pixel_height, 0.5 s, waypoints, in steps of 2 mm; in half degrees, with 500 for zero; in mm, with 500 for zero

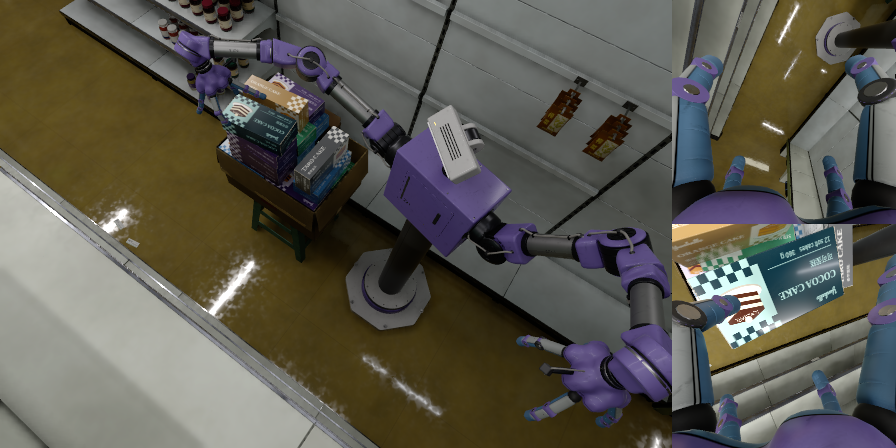R -344 1252 1072, 34 93 -12, -7 -10 -99, 147, tips 0 -87 180, 143 0 160, 0 80 180, -138 0 165. L 549 953 70, 0 100 0, -65 0 76, 195, tips 0 110 179, 110 0 179, 0 -110 179, -110 0 179. Camera 2510, 4 91 42, 100 -5 0

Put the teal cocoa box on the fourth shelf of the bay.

R238103594507547482519t500493499i503500497m500513498r491500493 L560379779500500500500
